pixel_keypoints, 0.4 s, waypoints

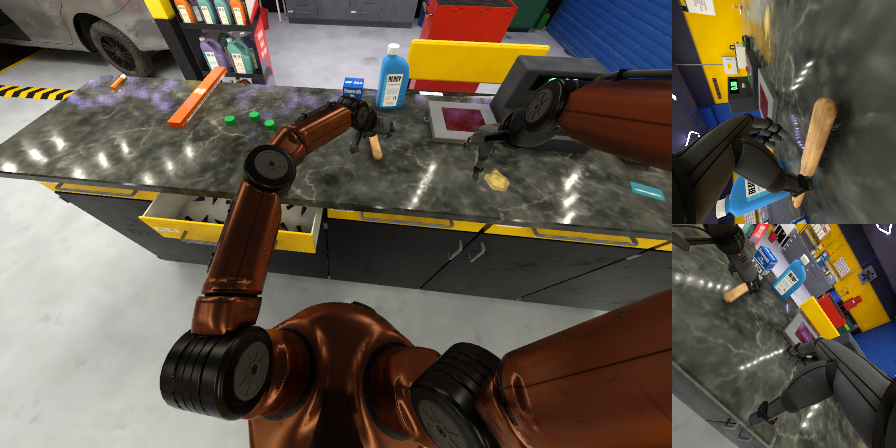R 320 -150 529, 0 54 84, 12 -84 53, 81, tips 13 -10 103, 18 89 104, 3 90 105, -11 90 102. L 138 -306 778, -5 -10 99, -100 7 -4, 63, tips 13 -2 104, 17 -76 105, 4 -78 105, -10 -78 102. Camera 564, 0 -54 -84

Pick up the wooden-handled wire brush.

R665331501 L544364565527380555545378556t500490500i500506500m500504500r500505500
